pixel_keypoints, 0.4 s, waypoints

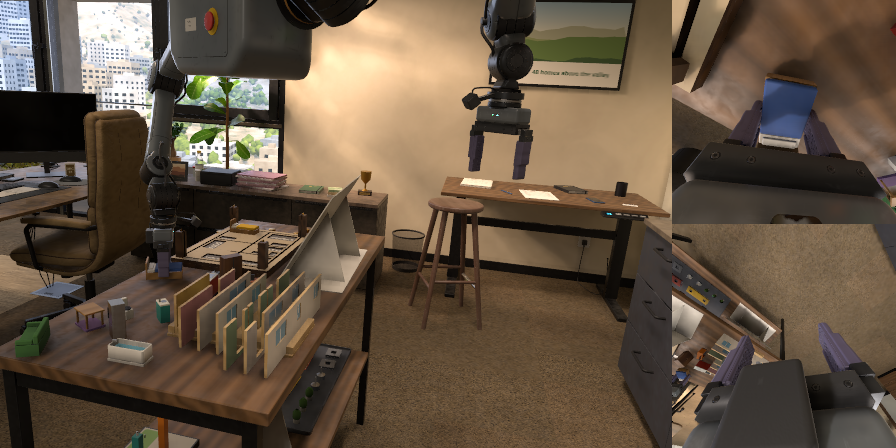R 324 -111 1057, -5 97 25, 63 23 -74, 94. L -480 125 1464, -6 97 25, 24 25 -94, 57. Base. Camera 544, 5 -97 -25

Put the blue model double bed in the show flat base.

R666327500 L328491496328559500330547494 B500500500
